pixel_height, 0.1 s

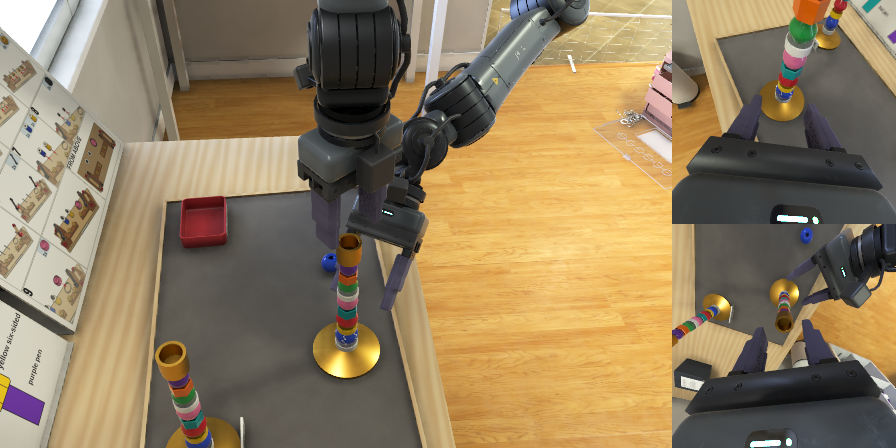R 15 482 482, 0 100 0, 76 0 64, 50. L 38 661 529, -34 62 -71, -90 0 43, 60. Base. Camera 738, 0 71 70, 100 0 0

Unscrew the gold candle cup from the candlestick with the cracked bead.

R348222252 L361296074 B500500500
